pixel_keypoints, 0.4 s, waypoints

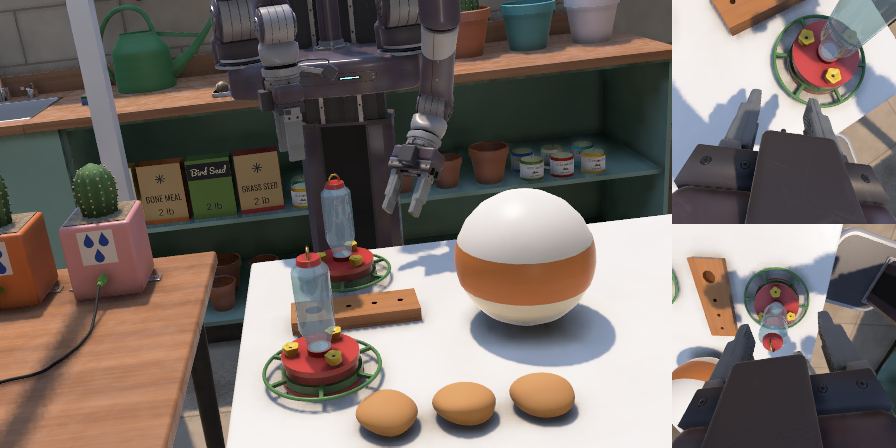R -82 -138 1417, 11 94 33, -28 -29 91, 74. L 128 -32 1497, -32 92 -22, -79 -13 60, 50. Camera 616, -11 -93 -34

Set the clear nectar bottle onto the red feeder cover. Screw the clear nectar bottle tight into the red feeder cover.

R443290501457395501446379501 L582391500549471500579477500
